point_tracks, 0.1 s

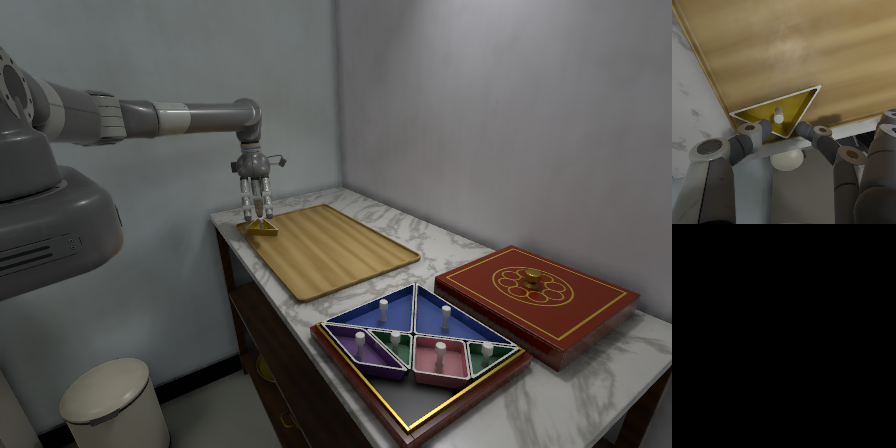R -246 -52 1083, 6 94 34, 21 32 -92, 31, tips 0 -28 176, 30 122 160, 0 26 178, -30 124 157. Camera 1241, -5 -92 -38
0: (253.0, 169.5, 1.042)
1: (258.2, 204.6, 1.106)
2: (258.2, 209.0, 1.059)
3: (0.000, -0.028, 0.176)
4: (0.030, 0.122, 0.160)
5: (0.000, 0.026, 0.178)
6: (-0.030, 0.124, 0.157)

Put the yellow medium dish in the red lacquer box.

0: (252.5, 168.9, 1.047)
1: (257.7, 203.6, 1.112)
2: (257.8, 208.2, 1.065)
4: (0.030, 0.126, 0.155)
6: (-0.030, 0.124, 0.158)
